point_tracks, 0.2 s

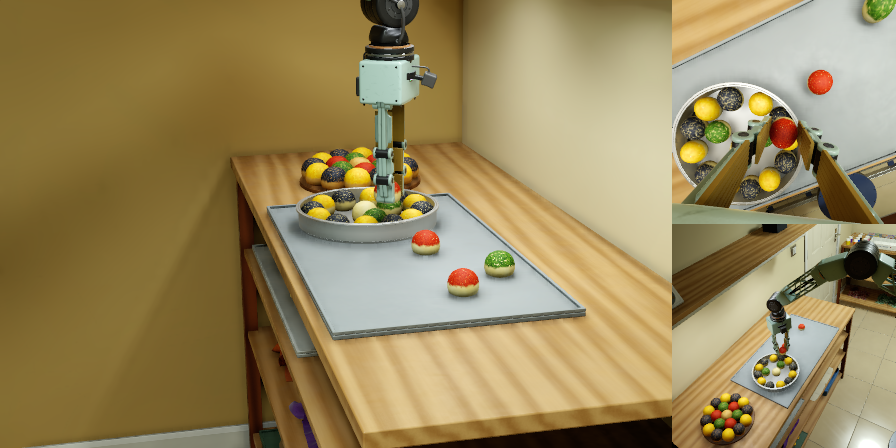R 102 -71 2099, 2 96 27, -35 26 -90, 45. Base. Camera 630, -2 -96 -28
0: (389.1, 121.8, 2.067)
1: (394.7, 181.0, 2.129)
2: (384.0, 189.1, 2.070)
base: (0.000, 0.000, 0.000)

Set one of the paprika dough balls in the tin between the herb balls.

0: (392.9, 117.8, 2.114)
1: (398.8, 175.6, 2.177)
2: (388.1, 183.5, 2.119)
